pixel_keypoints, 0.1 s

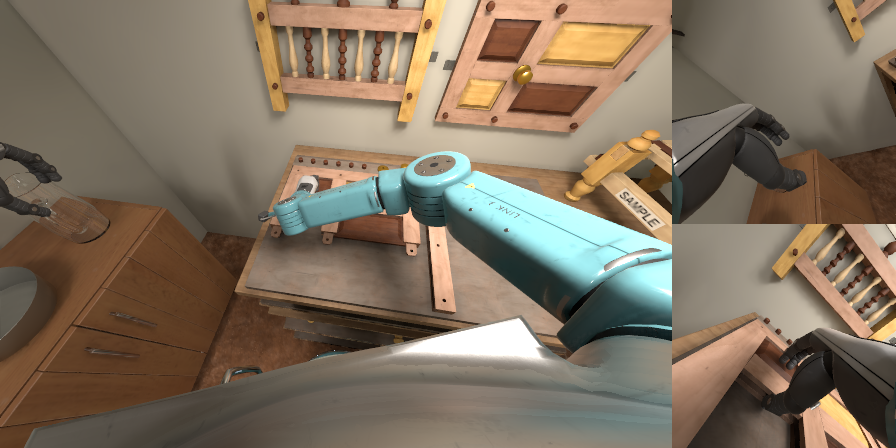R -78 -78 686, 6 23 97, 15 -97 21, 55, tips 15 12 124, 21 81 125, 4 82 125. L -497 -54 381, -6 40 92, 29 89 -36, 54, tips 15 -12 125, 21 -81 126, 4 -82 125. Base. Head -11 55. Camera 568, 0 -57 -82

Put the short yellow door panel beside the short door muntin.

R466436502473475503476445500t500500500i500500500m500500500 L118374500205482498213423503t500501500i500499500m500500500 E501500
